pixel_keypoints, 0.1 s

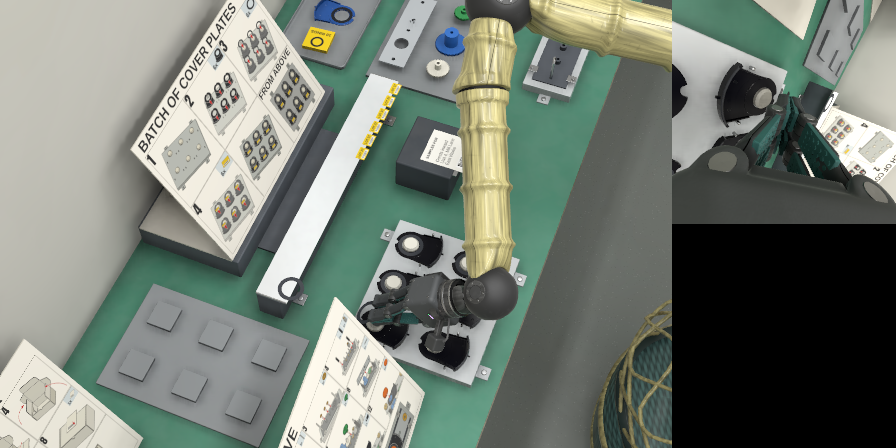R 79 148 1862, -72 17 67, -63 -56 -54, 0. Base. Camera 1716, -4 -54 -84

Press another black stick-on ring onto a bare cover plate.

R601617499551634500544626500 B500500500
